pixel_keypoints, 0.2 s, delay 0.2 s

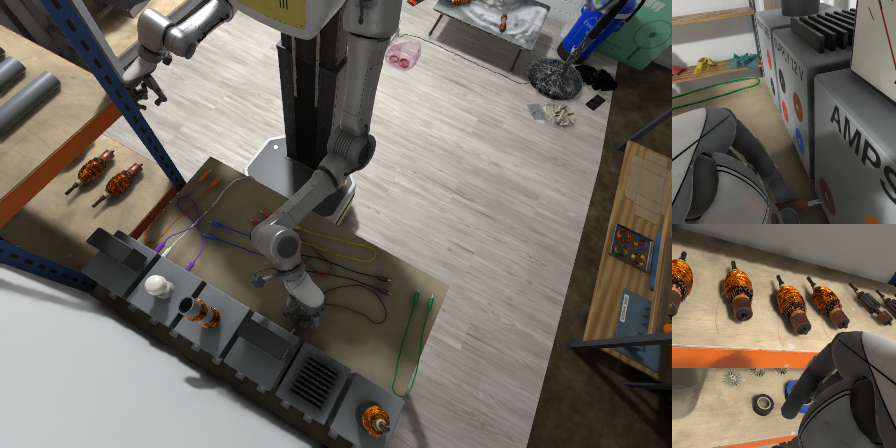R -578 -368 1061, 1 56 83, -89 38 -24, 13, tips 16 30 122, 18 72 124, 7 47 80, -11 44 71. L -96 249 856, -29 72 62, -88 -46 11, 0, tips 18 -40 123, 19 -62 124, 7 -49 67, -11 -47 60. Base. Camera 1720, 8 -39 -92

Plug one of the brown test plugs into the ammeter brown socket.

R297270500323320501309327499t500499500i500500500m500500499r500500499 L472607497457646497464652497t500490496i502510495m500501500r500500500
